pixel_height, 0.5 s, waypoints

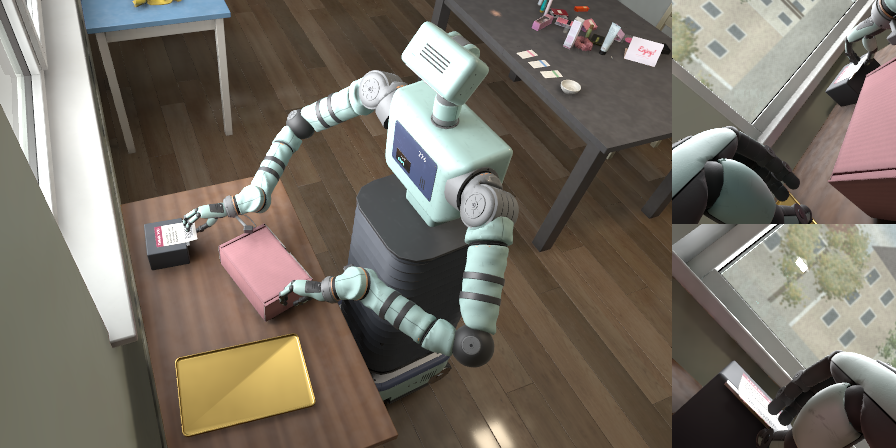R -317 1218 1010, -63 75 -19, -72 -66 -22, 13, tips 13 26 104, 17 52 105, 4 52 105. L -18 1162 745, -41 91 2, 91 41 -6, 15, tips 13 -26 104, 18 -53 105, 3 -53 105. Base. Camera 1302, 6 75 65, 100 -8 0

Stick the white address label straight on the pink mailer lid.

R191228086500500500487t500507500i500491500m500491500 L290300140500500500501t500500500i500500500m500499501 B500500500
